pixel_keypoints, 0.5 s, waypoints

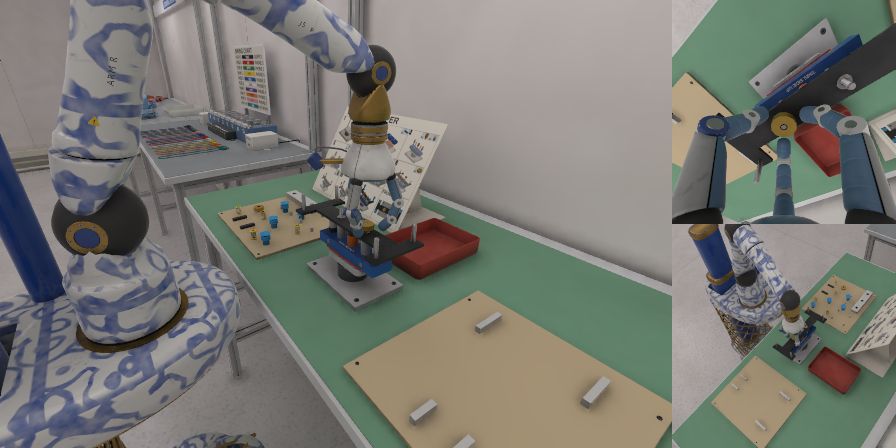R 56 -2 626, 1 90 44, 54 -37 76, 42, tips 0 -29 147, 25 15 146, -25 14 147. Base. Camera 1269, -1 -90 -44

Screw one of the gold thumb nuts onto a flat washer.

R531399500538503507521489495t500506500i496498500m505498500 B500500500
